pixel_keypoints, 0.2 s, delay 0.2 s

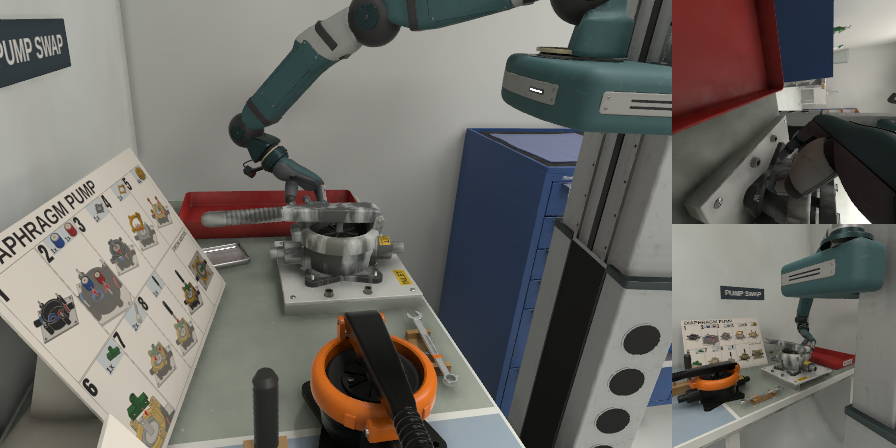R -56 -9 1030, 16 96 -24, 95 -8 31, 15, tips 15 26 125, 15 68 126, 6 43 74. Base. Camera 478, 4 -92 -39

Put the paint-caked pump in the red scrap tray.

R470389510468454478482464502t500493500i500507500m500500500 B500500500
